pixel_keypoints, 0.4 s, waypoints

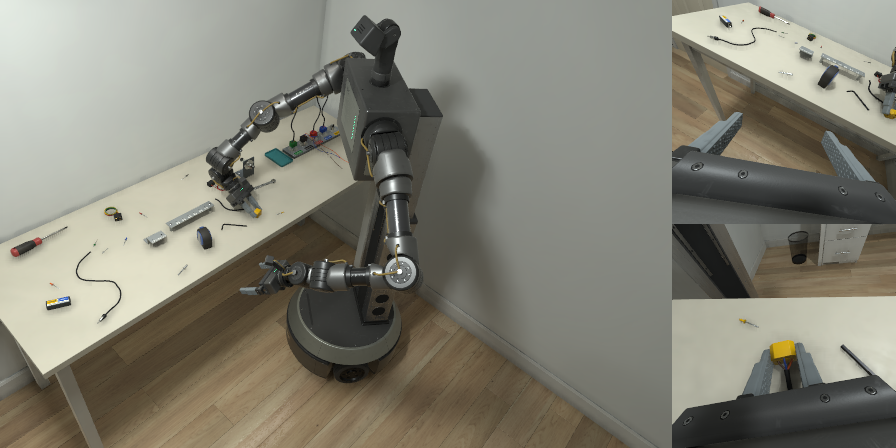R -319 -49 2059, 62 74 26, -41 58 -70, 31. L -266 175 1672, -81 10 57, 41 -61 68, 110. Base. Camera 1404, 12 -73 -67

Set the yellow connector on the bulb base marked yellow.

R400432486422463485416471488 L445577500 B500500500
